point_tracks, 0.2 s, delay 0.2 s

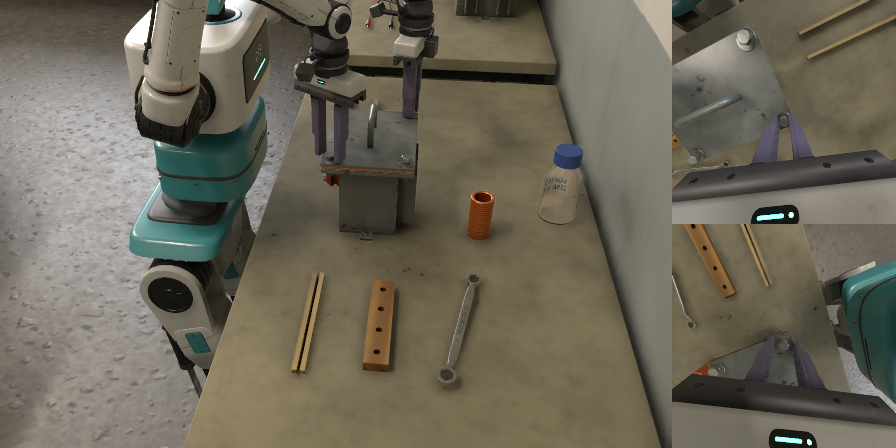R -11 -138 1374, 0 81 59, -79 -36 49, 35. L 156 -243 1516, 0 81 59, 37 -55 75, 19. Base. Camera 1784, 0 -81 -59
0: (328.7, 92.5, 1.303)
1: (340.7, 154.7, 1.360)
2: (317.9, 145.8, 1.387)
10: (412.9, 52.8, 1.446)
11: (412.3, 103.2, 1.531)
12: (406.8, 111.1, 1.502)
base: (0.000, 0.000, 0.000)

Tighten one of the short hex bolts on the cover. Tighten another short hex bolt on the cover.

0: (328.8, 92.4, 1.303)
1: (340.7, 154.7, 1.360)
2: (318.0, 145.8, 1.387)
10: (412.7, 53.1, 1.447)
11: (413.6, 101.9, 1.538)
12: (405.2, 112.9, 1.497)
